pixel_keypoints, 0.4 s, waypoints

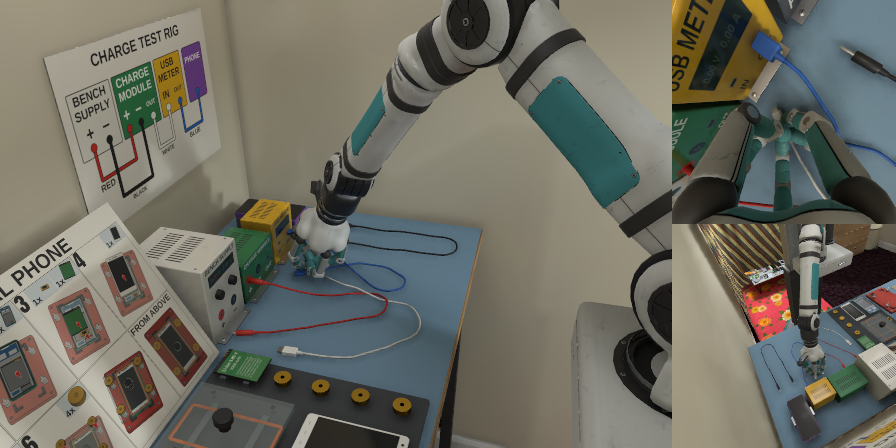R -56 77 1144, -31 64 70, 71 65 -27, 0, tips 0 0 128, 7 -3 146, 8 8 131, -8 8 131, -16 -5 148. Base. Camera 647, -4 -87 -50

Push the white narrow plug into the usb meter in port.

R489500501468552501475561501t500502498i492505494m496496496r506495495l502501500 B500500500
